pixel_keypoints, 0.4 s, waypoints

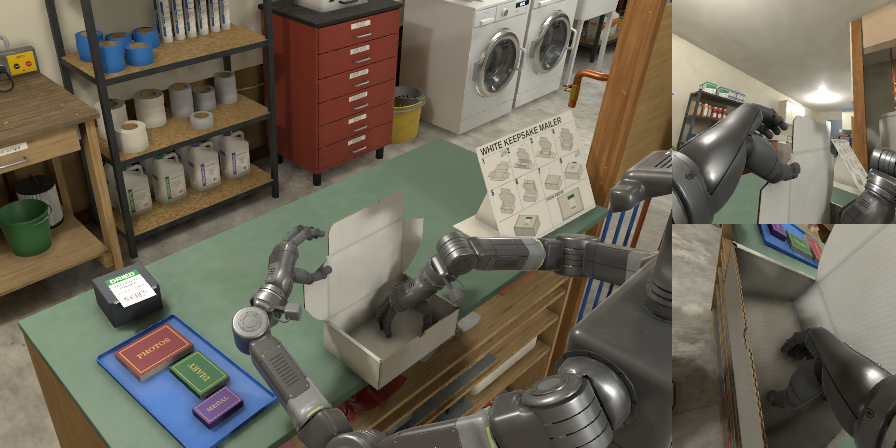R 159 237 1453, 5 82 57, -100 7 -1, 67, tips 15 6 124, 21 87 126, 4 88 125, -13 89 122, -28 90 109. L -29 57 1297, 72 -17 67, 25 97 -3, 58, tips 15 -11 124, 21 -83 125, 4 -83 125, -12 -83 122, -28 -85 109. Base. Camera 1869, 1 -84 -54

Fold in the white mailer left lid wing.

R569602504590659503549665505t500501500i501511499m500500500r500500500l500500500 L453557509497565519493505506t500500500i500500500m500500500r500500500l500500500 B500500500
